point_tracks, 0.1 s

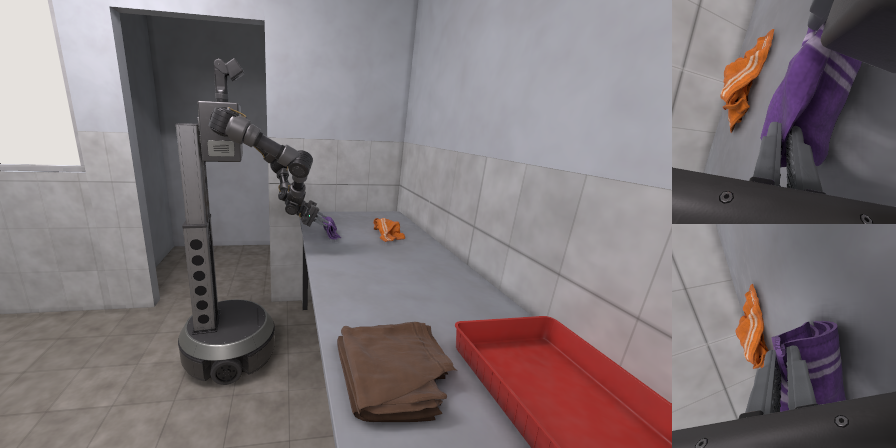R -57 -4 1792, 86 44 24, -49 85 17, 8. L -73 -37 1893, 88 48 7, -48 87 7, 7. Base. Camera 638, 4 -95 -30
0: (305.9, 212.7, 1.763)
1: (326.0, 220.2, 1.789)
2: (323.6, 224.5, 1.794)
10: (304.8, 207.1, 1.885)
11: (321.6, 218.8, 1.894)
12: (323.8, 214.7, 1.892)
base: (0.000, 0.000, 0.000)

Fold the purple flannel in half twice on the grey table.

0: (303.1, 213.9, 1.762)
1: (322.6, 222.8, 1.790)
2: (320.6, 226.0, 1.793)
10: (302.2, 208.4, 1.886)
11: (318.6, 220.5, 1.896)
12: (320.7, 217.0, 1.894)
